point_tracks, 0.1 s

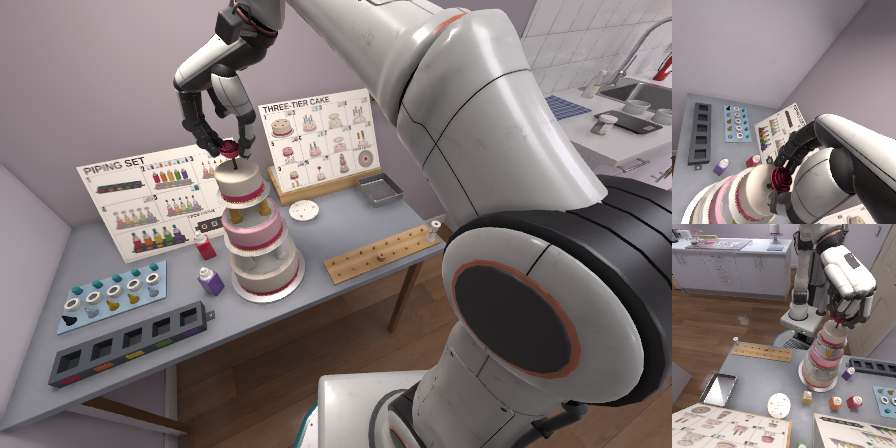R -201 -146 481, -3 69 73, -96 -22 17, 34, tips 21 39 176, 34 94 177, 9 94 178, -14 61 79, -31 60 72. Base. Camera 1459, 0 -70 -72
0: (207.2, 75.2, 0.394)
1: (241.6, 148.0, 0.477)
2: (216.1, 143.2, 0.486)
3: (0.021, 0.039, 0.176)
4: (0.034, 0.094, 0.177)
5: (0.009, 0.094, 0.178)
6: (-0.014, 0.061, 0.079)
7: (-0.031, 0.060, 0.072)
base: (0.000, 0.000, 0.000)

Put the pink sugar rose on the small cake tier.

0: (209.4, 83.0, 0.402)
1: (239.5, 152.6, 0.485)
2: (221.0, 149.1, 0.492)
3: (0.020, 0.047, 0.175)
4: (0.033, 0.091, 0.177)
5: (0.009, 0.089, 0.176)
6: (-0.015, 0.060, 0.079)
